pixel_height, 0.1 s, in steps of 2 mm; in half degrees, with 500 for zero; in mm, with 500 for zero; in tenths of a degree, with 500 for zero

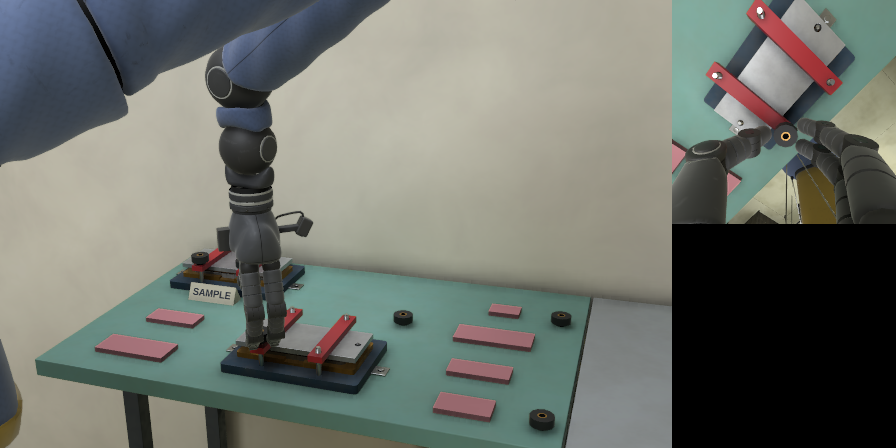R -122 501 1071, 0 100 0, 29 0 -96, 32, tips 0 -28 177, 15 26 178, -15 27 178. Base. Camera 1376, -1 31 95, 100 2 0

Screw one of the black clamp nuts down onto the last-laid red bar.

R257325438500451500499t500500500i500501500m500500500 B500500500
